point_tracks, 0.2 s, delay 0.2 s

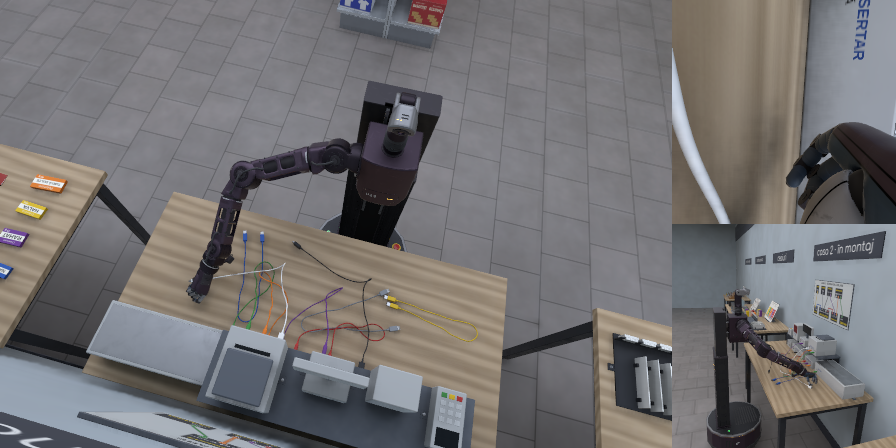R -503 237 1402, -75 36 55, 12 90 -42, 19, tips 14 18 90, 14 61 91, 6 36 63, -8 33 56, -18 33 50. Base. Camera 2210, 6 -43 -90
0: (211.6, 280.9, 1.336)
1: (192.0, 285.1, 1.410)
2: (191.6, 295.7, 1.394)
3: (0.014, 0.018, 0.090)
4: (0.014, 0.061, 0.091)
5: (0.006, 0.036, 0.063)
6: (-0.008, 0.033, 0.056)
7: (-0.018, 0.033, 0.050)
base: (0.000, 0.000, 0.000)

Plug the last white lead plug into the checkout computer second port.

0: (211.1, 280.0, 1.330)
1: (191.3, 283.3, 1.406)
2: (190.8, 296.3, 1.386)
3: (0.015, 0.007, 0.091)
4: (0.013, 0.071, 0.093)
5: (0.006, 0.036, 0.062)
